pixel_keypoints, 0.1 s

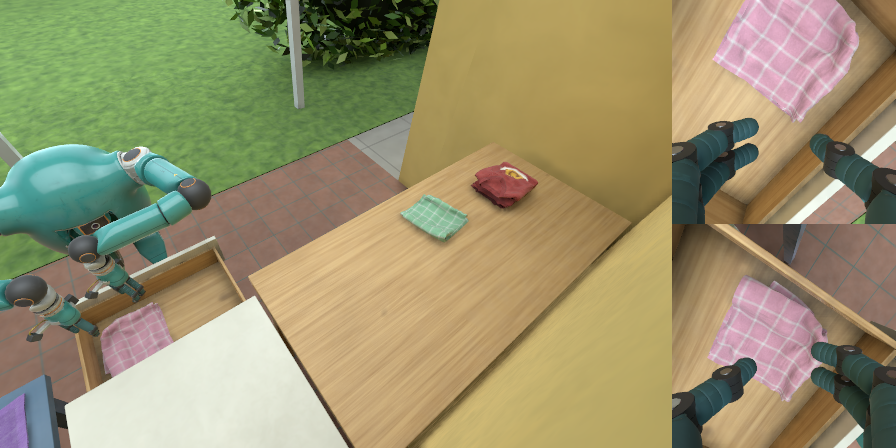R -727 306 917, -2 64 77, -95 -25 19, 44, tips 0 -31 146, 12 30 147, -12 30 147. L -652 218 995, -2 65 76, -95 -25 19, 41, tips 0 30 145, 12 -28 147, -12 -28 146. Base. Camera 1763, 2 -65 -76

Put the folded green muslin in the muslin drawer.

R225634483264664488240657481t500500500i500500500m500500500 L270570491283599489299603496t500500500i500500500m500500500 B500500500
